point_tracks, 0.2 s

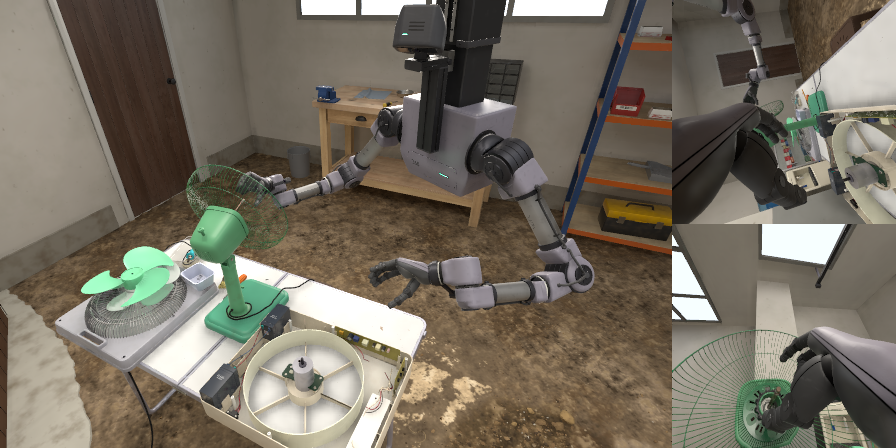R -300 -101 1312, -7 66 -75, -57 -65 -51, 48, tips 15 3 124, 24 90 126, 5 44 74, -11 40 66, -27 38 59. L 129 186 1046, -80 60 -1, 40 53 -74, 75, tips 15 -2 124, 25 -92 125, 5 -92 125, -15 -92 121, -37 -91 108. Base. Camera 1021, -3 -85 -53
0: (255.0, 173.7, 1.403)
1: (253.7, 200.2, 1.330)
2: (239.9, 186.5, 1.295)
3: (0.015, 0.003, 0.124)
4: (0.024, 0.090, 0.126)
5: (0.005, 0.044, 0.074)
6: (-0.011, 0.040, 0.066)
7: (-0.027, 0.038, 0.059)
10: (418.2, 265.0, 1.047)
11: (391.7, 303.5, 1.011)
12: (374.3, 280.2, 1.081)
13: (0.015, -0.002, 0.124)
14: (0.025, -0.092, 0.125)
15: (0.005, -0.092, 0.125)
16: (-0.015, -0.092, 0.121)
17: (-0.037, -0.091, 0.108)
base: (0.000, 0.000, 0.000)

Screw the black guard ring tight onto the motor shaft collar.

0: (256.9, 167.8, 1.412)
1: (256.1, 195.3, 1.346)
2: (244.4, 181.3, 1.305)
3: (0.014, 0.004, 0.124)
4: (0.025, 0.090, 0.126)
10: (418.1, 265.1, 1.047)
11: (391.6, 303.6, 1.010)
12: (374.2, 280.2, 1.081)
13: (0.015, -0.001, 0.124)
17: (-0.037, -0.091, 0.109)
